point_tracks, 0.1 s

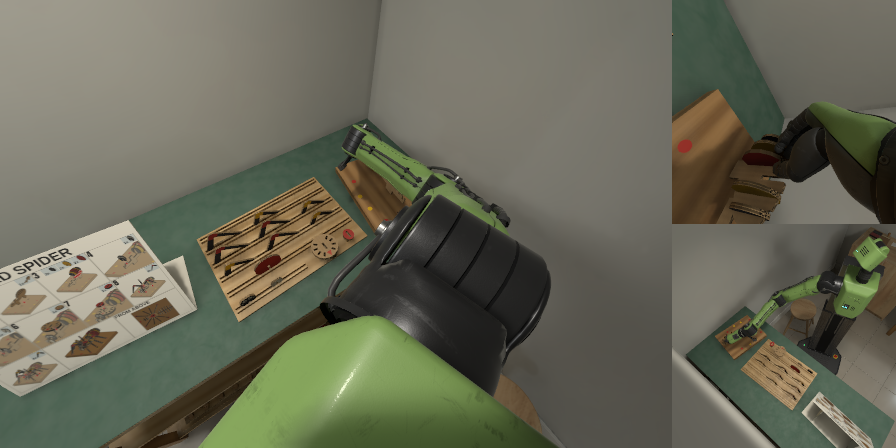R 113 -257 895, 56 18 81, -40 -80 45, 12, tips 14 33 125, 24 60 125, 6 60 125, -10 40 66. Base. Head -52 58. Camera 754, 0 -53 -85
0: (350.0, 132.5, 0.798)
1: (370.0, 151.7, 0.888)
2: (365.8, 145.4, 0.903)
3: (0.014, 0.033, 0.125)
4: (0.024, 0.060, 0.125)
5: (0.006, 0.060, 0.125)
6: (-0.010, 0.040, 0.066)
base: (0.000, 0.000, 0.000)
head: (-0.908, 1.012)

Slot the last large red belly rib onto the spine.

0: (350.3, 128.4, 0.786)
1: (370.6, 148.3, 0.876)
2: (366.2, 141.9, 0.890)
3: (0.015, 0.033, 0.125)
5: (0.007, 0.061, 0.125)
6: (-0.010, 0.041, 0.065)
base: (0.000, 0.000, -0.001)
head: (-0.906, 1.012)
